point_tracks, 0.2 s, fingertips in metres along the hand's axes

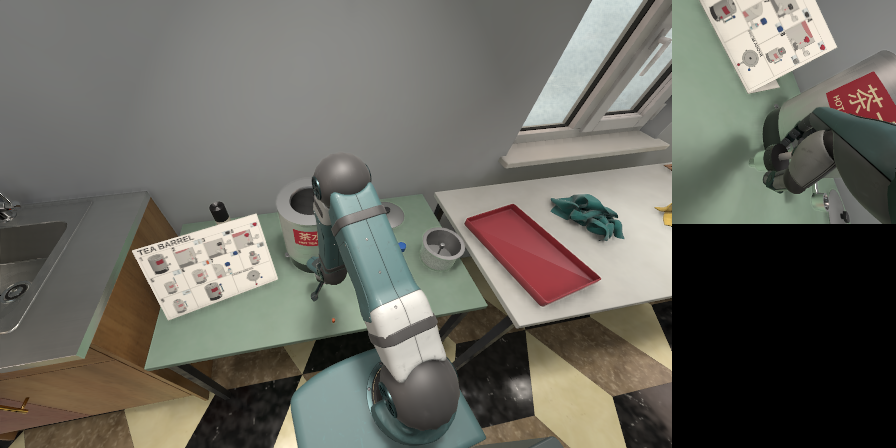R -55 189 979, 18 54 82, -64 -57 51, 28, tips 15 17 124, 15 77 125, 6 43 74. Base. Camera 990, 0 -66 -75
0: (311.9, 260.9, 0.880)
1: (324.1, 279.2, 0.966)
2: (316.1, 270.4, 0.991)
3 thumb: (0.015, 0.017, 0.124)
4 index: (0.015, 0.077, 0.125)
5 middle: (0.006, 0.043, 0.074)
base: (0.000, 0.000, 0.000)

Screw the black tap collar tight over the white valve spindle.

0: (312.0, 260.9, 0.880)
1: (323.7, 278.8, 0.968)
2: (316.5, 270.9, 0.990)
3 thumb: (0.015, 0.021, 0.124)
4 index: (0.015, 0.072, 0.125)
5 middle: (0.006, 0.043, 0.075)
